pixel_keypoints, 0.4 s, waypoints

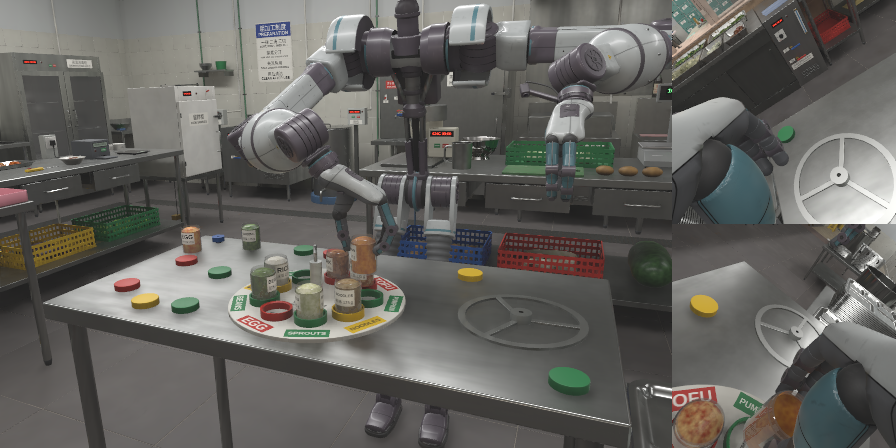R 57 40 1057, 3 97 26, 97 4 -26, 45, tips 21 25 153, 30 90 155, 6 89 154. L 435 -74 1014, 2 97 25, 37 -24 90, 75, tips 21 -10 153, 30 -106 155, 6 -106 155. Base. Camera 445, -3 -97 -25

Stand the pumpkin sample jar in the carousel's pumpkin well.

R529466506519550503543552506t503534490i499477494m500487496 L723350501718436503718449498t499500500i500499500m500500500 B500500500
